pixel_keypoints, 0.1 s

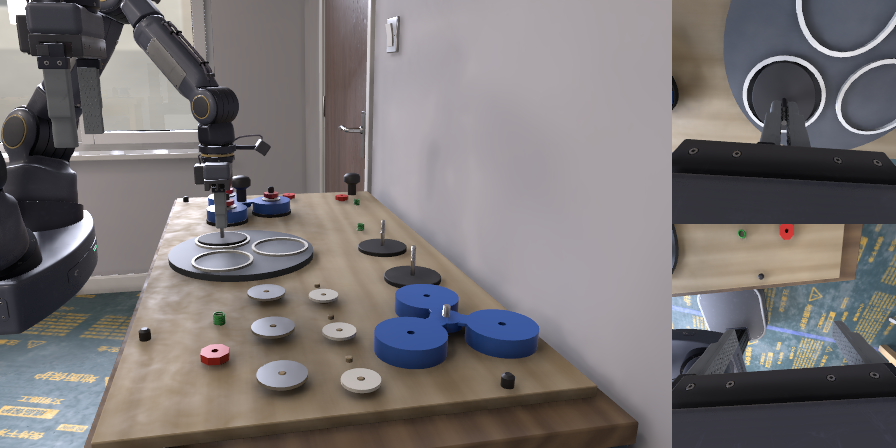R -273 -102 593, -1 96 27, 19 27 -95, 110. L -226 -6 1095, 0 96 27, 13 27 -95, 7. Base. Camera 358, 0 -96 -27

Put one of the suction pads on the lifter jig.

R232179500259348500229367500 L382404500385499491386489508 B500500500
